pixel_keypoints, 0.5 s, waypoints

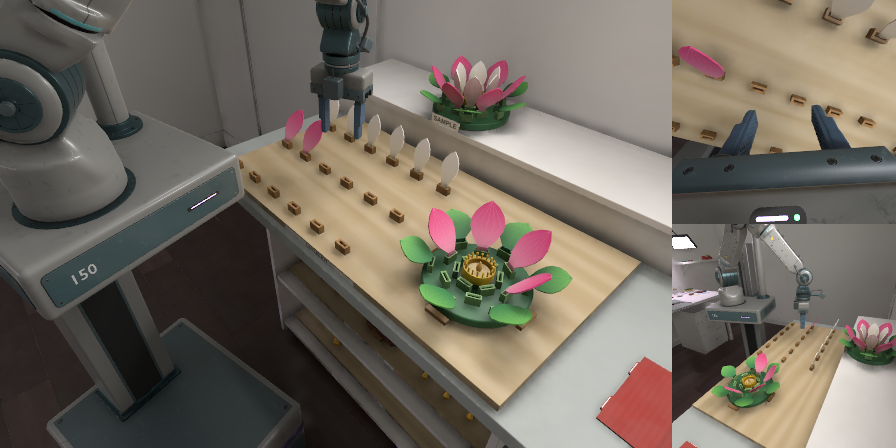R 11 -192 895, 1 79 61, 89 27 -36, 61. Base. Camera 549, -2 -77 -63

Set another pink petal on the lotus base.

R476256605466329604489347587 B500500500
